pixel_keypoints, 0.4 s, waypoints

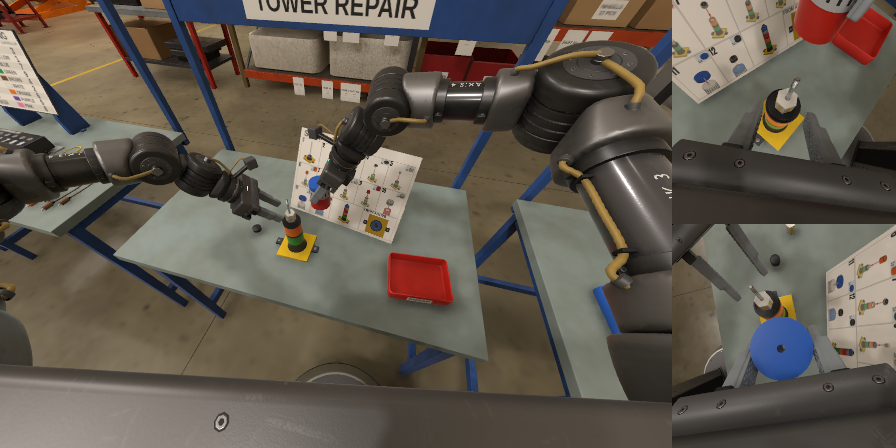R -46 -89 598, -48 44 76, 26 -75 60, 56. L -167 -39 634, 64 33 69, 26 75 -60, 50. Base. Camera 665, 0 -63 -78

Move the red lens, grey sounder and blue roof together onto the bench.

R517446632492492622498468605 L417461548455499542451473539 B500500500
